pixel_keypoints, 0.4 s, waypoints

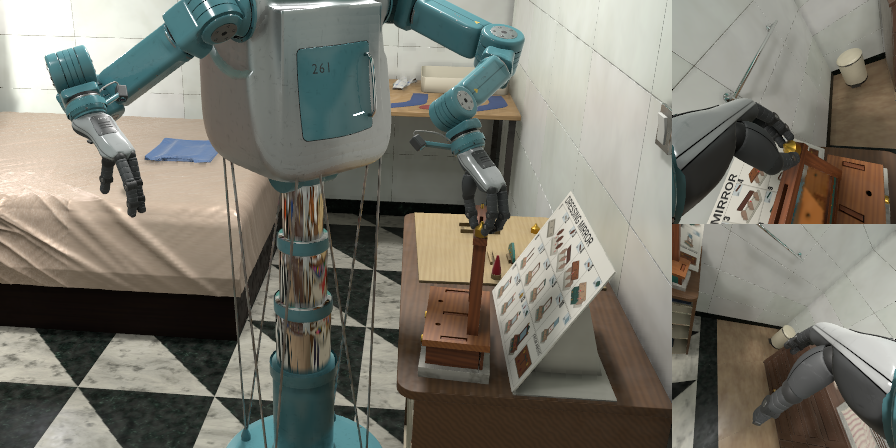R -355 -45 1263, -1 92 38, 65 30 -70, 96, tips 15 -12 123, 21 106 124, 4 106 125. L 267 2 1403, 1 94 35, -58 -28 77, 18, tips 16 -30 124, 24 -63 125, 6 -63 125. Base. Camera 832, 1 -93 -38

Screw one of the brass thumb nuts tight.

R278353500t500500500i500500500 L648407501642498498644504503t500491498i499505498m500504499 B500500500
